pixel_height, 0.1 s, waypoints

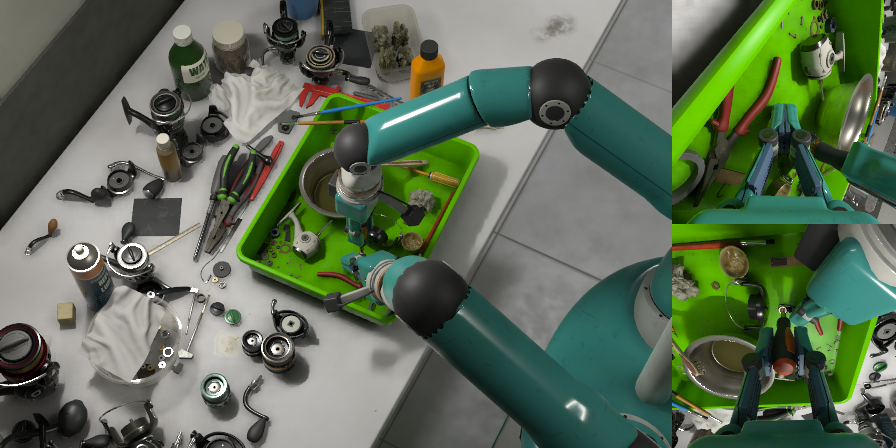R -4 1557 884, 0 100 0, -47 0 -88, 21. L -21 1635 865, -44 66 61, -21 -73 65, 0. Camera 1658, -2 87 50, 100 3 0

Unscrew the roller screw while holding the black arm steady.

R359227100500577500479 L350263018500500499500
